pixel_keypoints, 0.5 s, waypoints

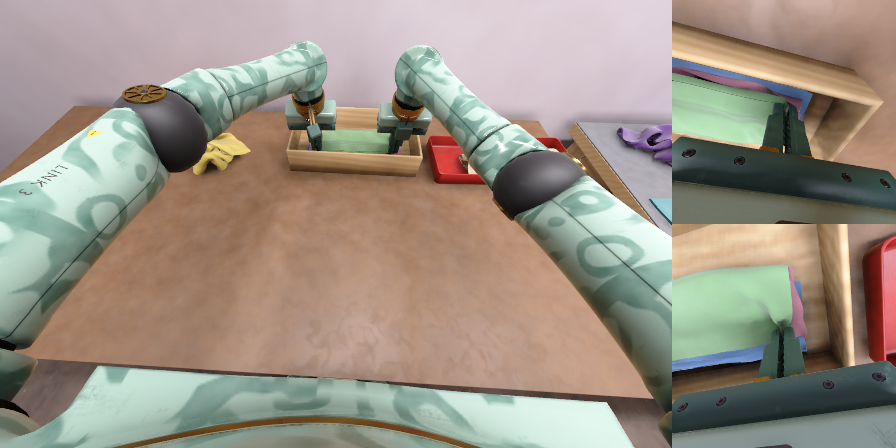R 152 -202 637, -1 37 93, 100 6 -2, 3. L -51 -213 646, 5 39 92, -100 -4 7, 4. Base. Camera 480, 0 -54 -84

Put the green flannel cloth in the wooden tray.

R570336517551389513564390512 L471330518471385514484385513 B500500500
